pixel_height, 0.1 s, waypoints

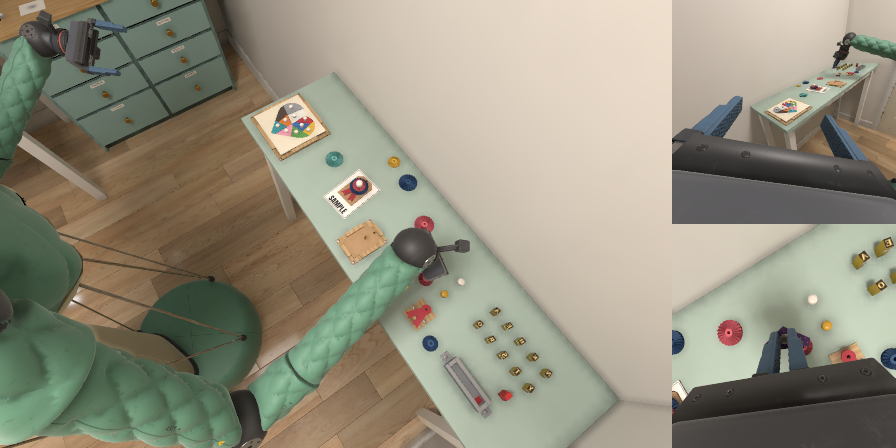R 254 840 247, 48 86 15, 29 0 -96, 12. L -601 668 789, 99 7 -12, -14 37 -92, 110. Base. Camera 936, -1 92 38, 100 1 0

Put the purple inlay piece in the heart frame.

R409229098500501500495 L116050268500500500500 B500500500
